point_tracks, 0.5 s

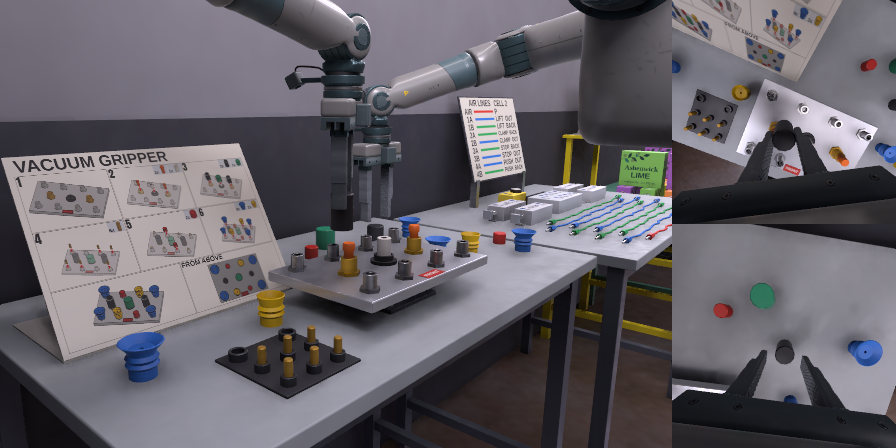R 93 -23 1297, 0 98 21, 68 -16 72, 62. L 10 -41 930, -1 98 22, 19 -22 96, 38. Base. Camera 340, 0 -98 -21
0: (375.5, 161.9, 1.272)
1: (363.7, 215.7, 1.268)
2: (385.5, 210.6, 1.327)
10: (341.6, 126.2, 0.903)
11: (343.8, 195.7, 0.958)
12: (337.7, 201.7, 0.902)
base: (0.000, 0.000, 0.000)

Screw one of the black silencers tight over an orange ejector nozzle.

0: (375.6, 162.0, 1.272)
1: (363.8, 215.8, 1.268)
2: (385.5, 210.7, 1.327)
10: (348.3, 132.9, 0.879)
11: (349.4, 204.6, 0.927)
12: (346.0, 209.8, 0.881)
